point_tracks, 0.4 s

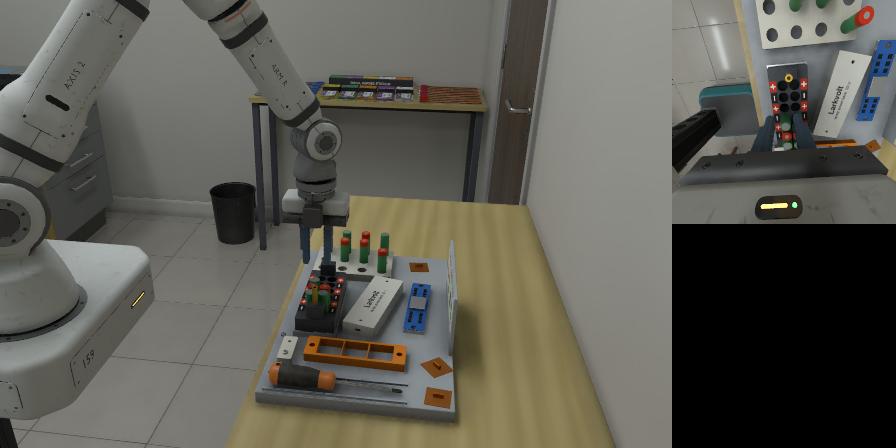R -35 59 1085, -1 91 42, 99 7 -13, 27. Base. Camera 1440, 0 -91 -42
0: (315.3, 194.0, 1.035)
1: (303.1, 254.6, 1.088)
2: (328.6, 256.5, 1.082)
base: (0.000, 0.000, 0.000)

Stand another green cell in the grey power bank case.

0: (322.1, 169.9, 1.125)
1: (310.5, 227.0, 1.178)
2: (334.1, 228.6, 1.172)
